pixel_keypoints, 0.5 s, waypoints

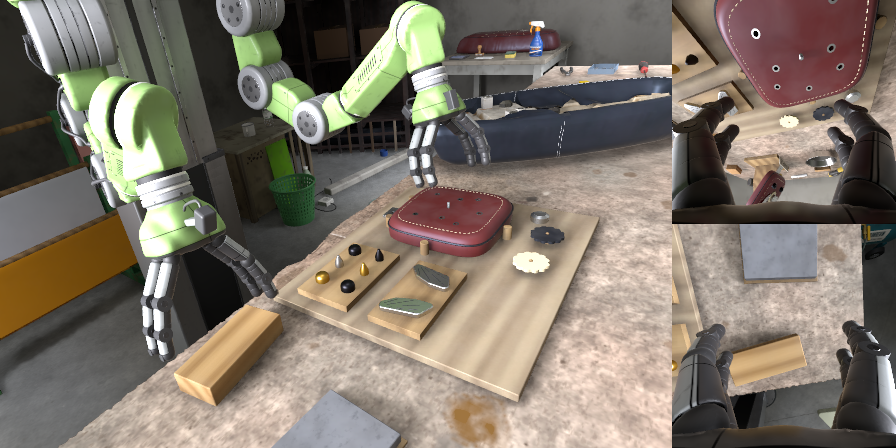R -150 113 549, 30 93 20, -69 36 -63, 126, tips 18 -74 147, 18 74 147, -18 74 147, -18 -74 147. L 213 -100 804, 29 94 17, 85 -34 40, 112, tips 18 64 147, 18 -64 147, -18 -64 147, -18 64 147. Base. Camera 472, -12 -88 -47

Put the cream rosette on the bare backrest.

R344500500 L635351434672439431634468438t500487500i500521500m500521500r500479500 B500500500
